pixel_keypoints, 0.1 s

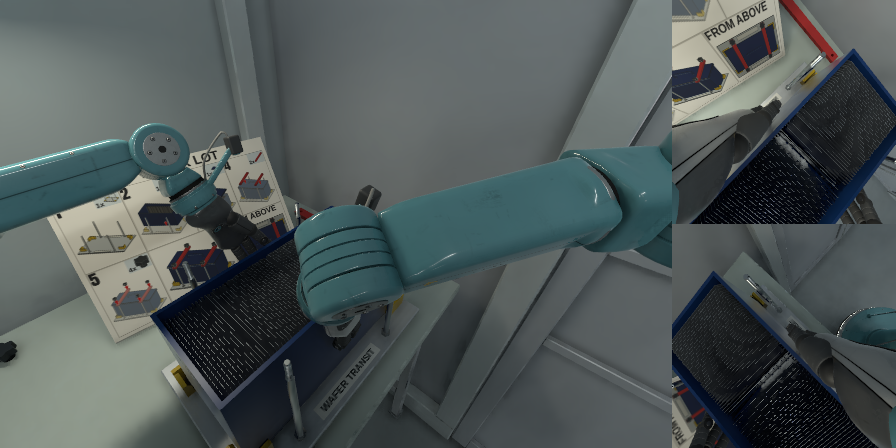R -44 97 417, -58 -2 81, 49 78 38, 25, tips 55 104 74, 27 143 97, 3 146 109. L -105 67 460, 74 66 -13, 20 -41 -89, 24, tips 54 -104 74, 26 -142 97, 5 -144 112. Base. Head 0 36. Camera 1227, 0 -81 -59

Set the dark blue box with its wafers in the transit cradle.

R521595371452546399472586408t501500500i500500500m501506494 L367448424421516411422534429t501500500i500499499m500494493 B500500500
